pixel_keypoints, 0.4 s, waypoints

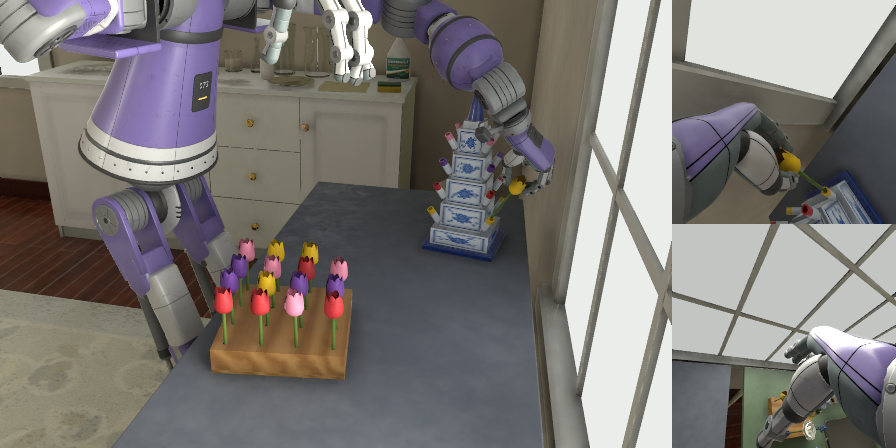R -21 -151 582, -1 92 40, 73 28 -62, 96, tips 15 -12 123, 21 106 124, 4 106 125, -13 107 122. L 355 -78 1237, -8 55 83, -92 -35 14, 23, tips 15 -26 124, 24 -65 125, 6 -64 126, -10 -40 64. Base. Camera 622, 1 -92 -40

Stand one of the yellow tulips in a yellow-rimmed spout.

R476093500 L700382505670437505689446505t500499500i500500500m500501500r500500500 B500500500
